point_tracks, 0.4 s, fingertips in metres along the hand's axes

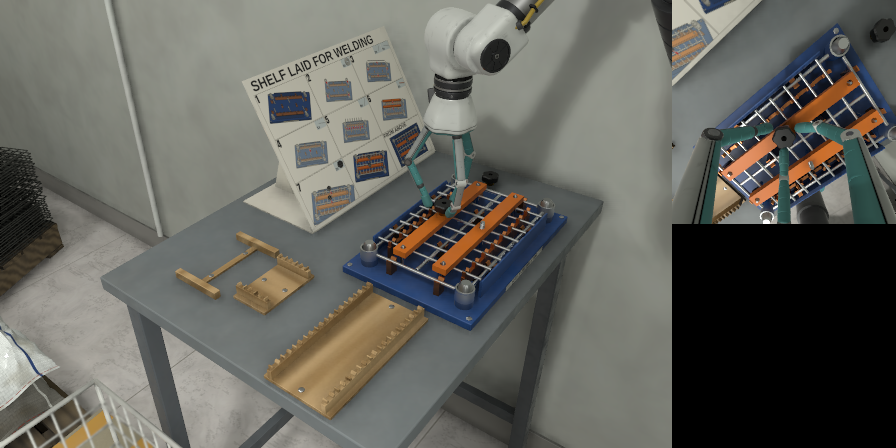R 190 -36 1080, 3 84 54, 95 14 -28, 39, tips 0 -26 199, 22 13 199, -22 13 200. Base. Camera 640, -3 -84 -55
0: (447.6, 140.2, 1.015)
1: (426.3, 200.3, 1.088)
2: (459.8, 204.8, 1.072)
3 thumb: (0.000, -0.026, 0.199)
4 index: (0.022, 0.013, 0.199)
5 middle: (-0.022, 0.013, 0.200)
base: (0.000, 0.000, 0.000)

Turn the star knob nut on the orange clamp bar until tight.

0: (448.2, 140.3, 1.015)
1: (429.9, 200.2, 1.088)
2: (457.3, 205.1, 1.071)
3 thumb: (0.000, -0.021, 0.199)
4 index: (0.018, 0.011, 0.199)
5 middle: (-0.017, 0.010, 0.200)
